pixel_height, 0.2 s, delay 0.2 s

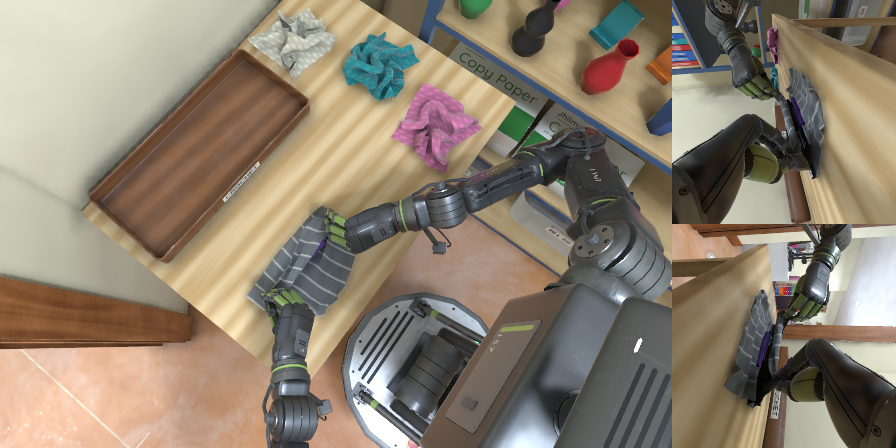R 5 876 225, -68 61 41, -63 -21 -75, 0, tips 14 43 125, 21 52 126, 5 48 126, -13 47 122, -28 49 110. L -110 875 72, -62 57 54, -59 12 -80, 0, tips 16 -42 123, 22 -55 125, 4 -54 125, -13 -50 122, -28 -52 110. Base. Camera 933, 1 97 25, 100 -1 0

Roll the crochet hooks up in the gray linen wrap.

R329218078493499503500t502517494i500490496m500496498r500500500l500500500 L265297079500500500501t500492497i499507497m500503499r500500500l500500500 B500500500
